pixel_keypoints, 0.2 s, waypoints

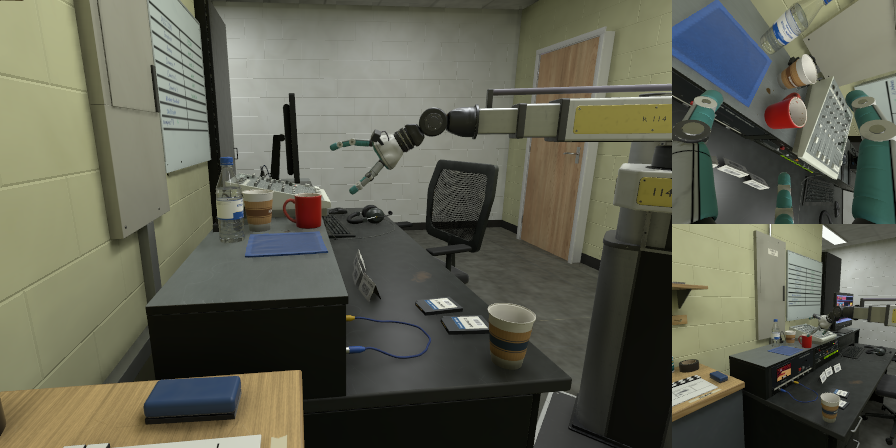R 39 -137 1014, -83 48 29, -9 -62 78, 142, tips 0 -82 147, 71 41 146, -71 41 147. Camera 270, -1 -97 -23

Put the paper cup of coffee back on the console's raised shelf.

R553388499518447499511401499t500500501i501500500m500500500
